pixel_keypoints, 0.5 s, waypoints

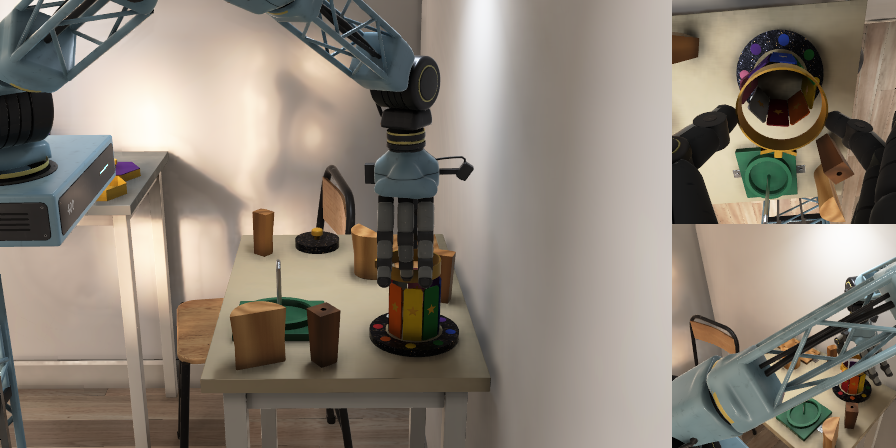R 116 49 1378, 4 95 31, -13 32 -94, 87, tips 0 -58 176, 30 115 165, 0 52 178, -30 115 165. Camera 1462, -1 -94 -34

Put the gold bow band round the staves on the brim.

R574438526575540508573556516t500502500i500505495m500498500r500505495
